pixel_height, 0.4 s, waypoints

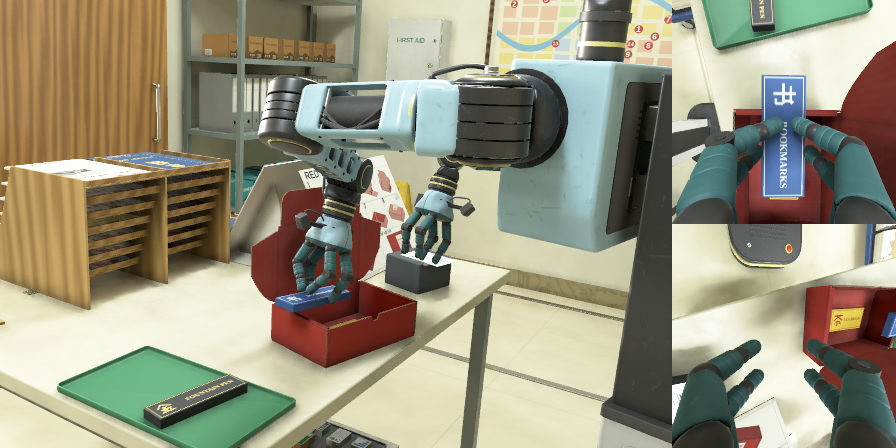R 200 381 1358, -27 93 -25, -67 -37 -64, 46, tips 19 -31 131, 19 31 131, -19 31 131, -19 -31 131. L -19 398 1138, -24 94 -24, -69 0 72, 7, tips 19 15 127, 19 -8 125, -19 -31 131, -19 30 131. Base. Camera 516, 1 23 97, 100 -5 0

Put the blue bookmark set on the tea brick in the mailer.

R420252134t500500500i500500500m500501499r500499500 L344287105501500500501t500500500i500500500m500525492r500475492 B500500500
